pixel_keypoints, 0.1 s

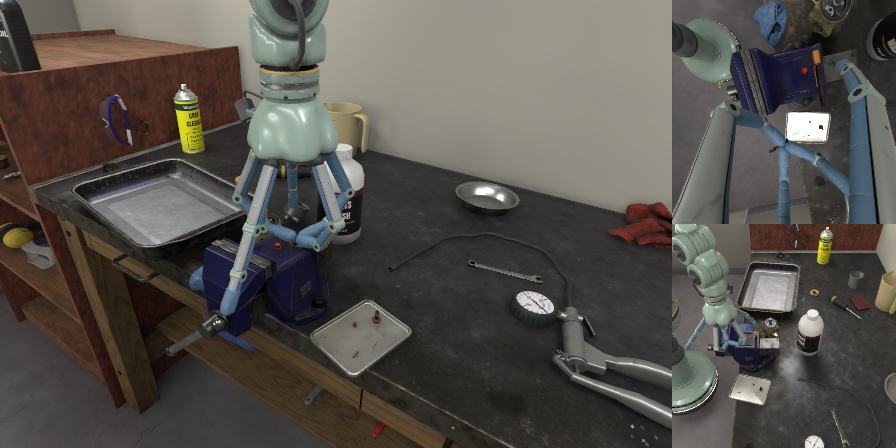R -49 34 515, -1 85 53, 98 10 -14, 2, tips 0 -7 164, 112 -36 184, 4 6 166, -4 6 165, -124 -40 178. Camera 456, 3 -86 -51

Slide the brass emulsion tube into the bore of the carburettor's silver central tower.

R437401518436531508450530518t500502499m497496497r502497498l499500499
